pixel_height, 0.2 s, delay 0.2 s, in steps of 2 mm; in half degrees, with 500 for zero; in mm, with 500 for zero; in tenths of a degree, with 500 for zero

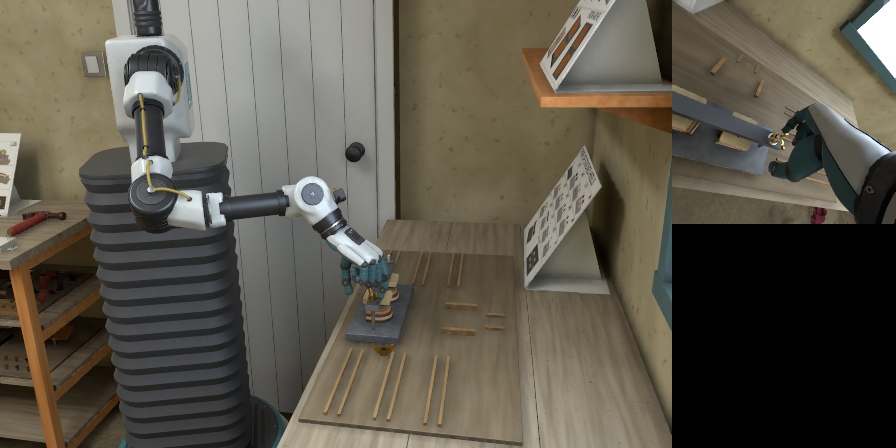R 36 567 1230, 0 100 0, 92 0 -40, 33, tips 14 14 125, 16 80 125, 7 43 74, -10 40 66, -21 39 60. Base. Camera 1486, -1 32 95, 100 4 0

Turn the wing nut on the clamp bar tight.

R371289459500499500500t500500500i500499500m500500500r500500500l501500499 B500500500
